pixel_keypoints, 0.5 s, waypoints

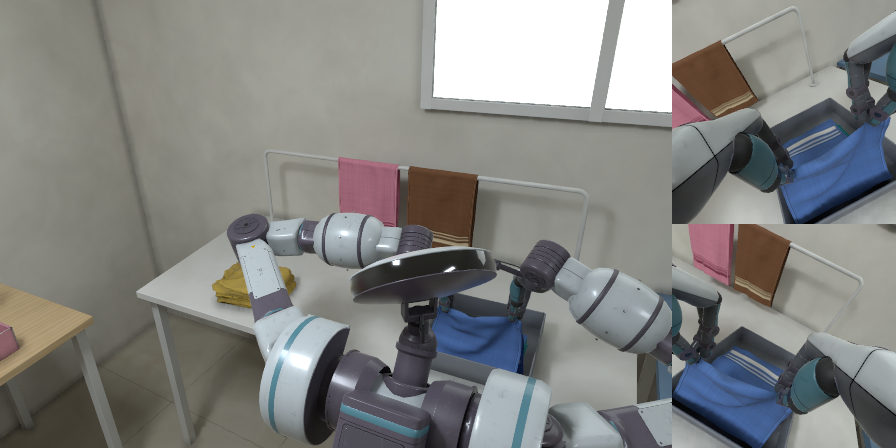R 459 230 1334, -11 87 47, 40 -39 83, 0, tips 21 50 153, 30 64 155, 6 63 154. L 302 216 1410, 17 92 34, -48 38 -79, 0, tips 22 -46 154, 30 -64 155, 6 -63 155. Base. Camera 1816, -4 -90 -44

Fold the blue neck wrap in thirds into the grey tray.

R689578531676638526676630530t502513495i499489496m500498499 L607561527610621525612616525t501482494i499513495m501504498 B500500500
